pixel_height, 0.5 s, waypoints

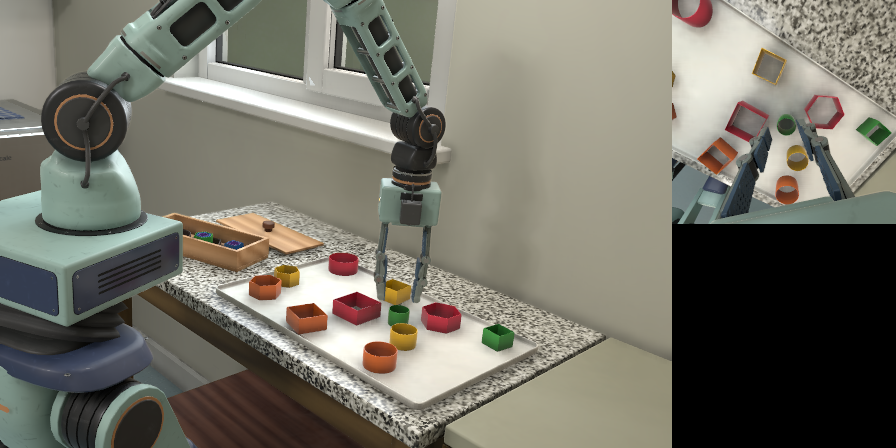R 139 485 1176, -1 100 1, 100 1 -1, 47. Base. Camera 557, 2 31 95, 100 -6 0

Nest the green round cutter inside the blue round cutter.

R399302043500500499500 B500500500
